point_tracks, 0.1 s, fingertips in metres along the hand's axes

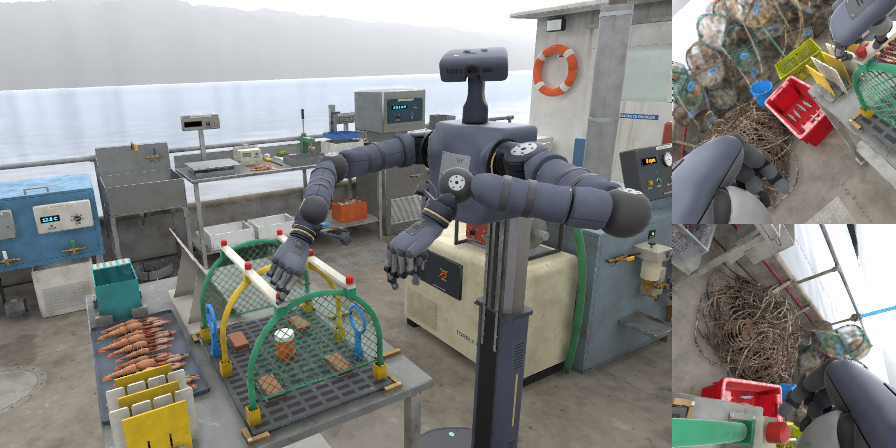R -129 168 1161, -44 86 25, -3 26 -96, 23, tips 15 19 124, 15 71 126, 7 44 69, -10 40 64, -21 39 57. L 145 119 1022, 3 95 30, 93 -14 35, 18, tips 15 -23 124, 15 -71 126, 7 -43 74, -10 -41 66, -22 -39 60. Base. Camera 829, -3 -96 -29
0: (302.0, 250.9, 1.131)
1: (281.6, 290.5, 1.181)
2: (279.2, 297.8, 1.140)
3 thumb: (0.015, 0.019, 0.124)
4 index: (0.015, 0.071, 0.126)
5 middle: (0.007, 0.044, 0.069)
6 ring: (-0.010, 0.040, 0.064)
7 little: (-0.021, 0.039, 0.057)
10: (405.5, 225.3, 0.985)
11: (412.6, 278.5, 1.029)
12: (396.4, 281.8, 1.015)
13 thumb: (0.015, -0.023, 0.124)
14 index: (0.015, -0.071, 0.126)
15 middle: (0.007, -0.043, 0.074)
16 ring: (-0.010, -0.041, 0.066)
17 little: (-0.022, -0.039, 0.060)
base: (0.000, 0.000, 0.000)

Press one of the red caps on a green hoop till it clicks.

0: (302.0, 250.9, 1.131)
1: (281.5, 290.7, 1.180)
2: (279.3, 297.4, 1.141)
3 thumb: (0.015, 0.023, 0.124)
4 index: (0.015, 0.071, 0.125)
5 middle: (0.006, 0.044, 0.074)
6 ring: (-0.010, 0.040, 0.065)
7 little: (-0.021, 0.039, 0.058)
10: (405.5, 225.3, 0.986)
11: (412.6, 278.5, 1.029)
12: (396.3, 281.8, 1.015)
14 index: (0.015, -0.070, 0.126)
17 little: (-0.021, -0.039, 0.060)
